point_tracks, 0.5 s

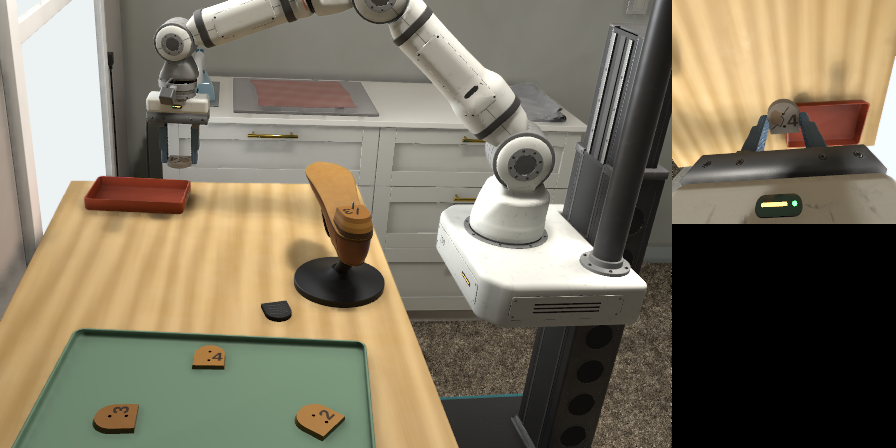R -301 -130 1434, -7 90 43, -100 -3 -9, 44. Base. Camera 653, 7 -90 -43
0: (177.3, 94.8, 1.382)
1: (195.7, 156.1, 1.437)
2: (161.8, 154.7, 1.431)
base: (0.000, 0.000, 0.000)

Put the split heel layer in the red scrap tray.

0: (153.7, 119.5, 1.473)
1: (169.6, 176.2, 1.528)
2: (141.4, 174.8, 1.523)
base: (0.000, 0.000, -0.001)
